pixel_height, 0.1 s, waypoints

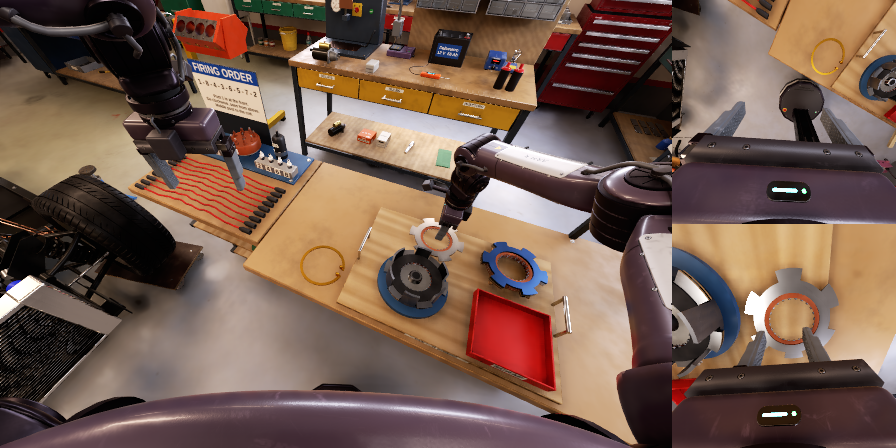R 327 609 461, 0 100 0, 43 0 91, 52. L -228 291 325, 0 100 0, 100 0 -3, 110. Base. Camera 695, 0 78 62, 100 0 0

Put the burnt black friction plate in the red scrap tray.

R441228121500500500496 L204180405500500500500 B500500500
